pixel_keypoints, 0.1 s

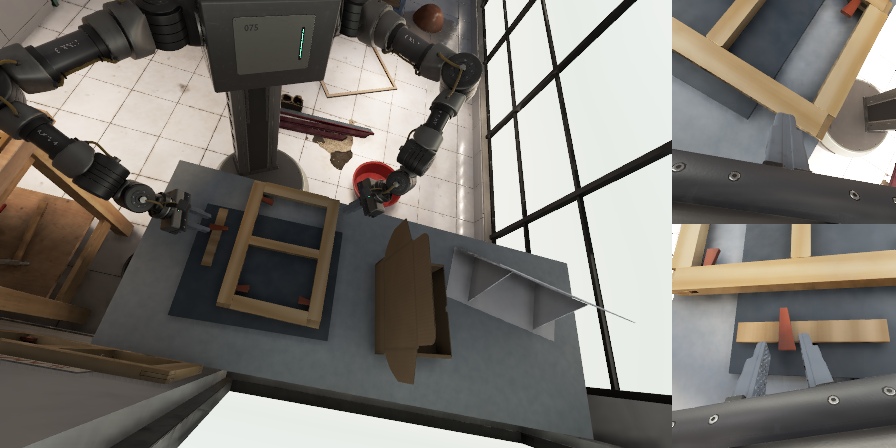R -389 -4 911, 47 30 83, 6 93 -37, 33. L 37 -45 993, -72 37 58, -19 -92 35, 0. Base. Camera 1803, 21 -38 -90

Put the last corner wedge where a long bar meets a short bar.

R335480519372487517370512517 L540454500 B500500500
